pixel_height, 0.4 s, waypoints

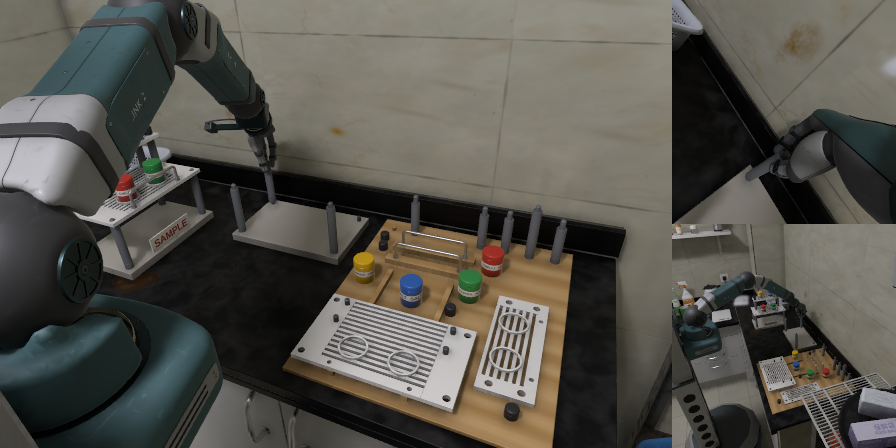R -198 470 1028, 0 100 7, 10 -7 99, 10, tips 15 36 125, 22 62 126, 3 59 125. Base. Camera 601, -3 53 84, 100 6 0

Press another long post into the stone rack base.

R266165126500500500490t503525490i500486495m503491495 B500500500
